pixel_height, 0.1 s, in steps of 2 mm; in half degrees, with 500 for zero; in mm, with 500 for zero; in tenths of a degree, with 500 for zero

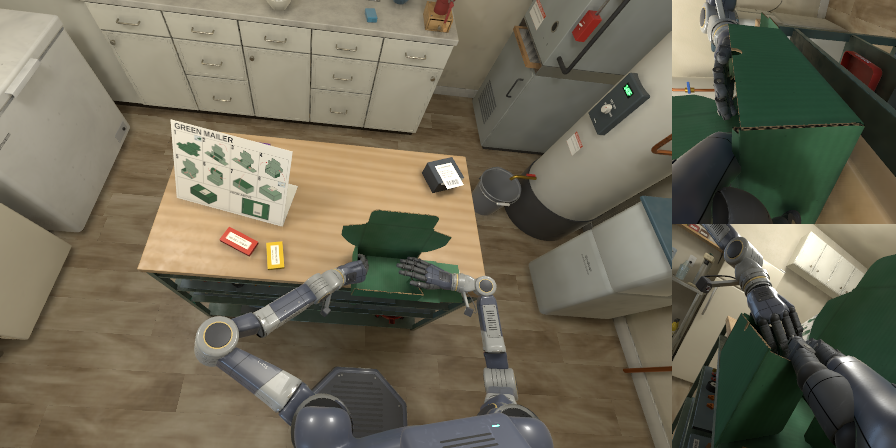R 364 1081 320, -64 77 3, -72 -62 30, 28, tips 50 105 74, 27 143 97, 4 154 102, -17 145 97, -39 121 87. L 155 1055 376, 8 71 70, -100 5 6, 5, tips 15 -41 123, 21 -60 124, 4 -61 124, -12 -61 121, -28 -62 109. Base. Camera 1972, 8 89 45, 100 -9 0

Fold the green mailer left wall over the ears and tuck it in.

R409284440494500499501t501499501i500500500m500500500r500500500l497492507 L353265456500501501495t502482492i500504499m500505498r500503499l500500500 B500500500
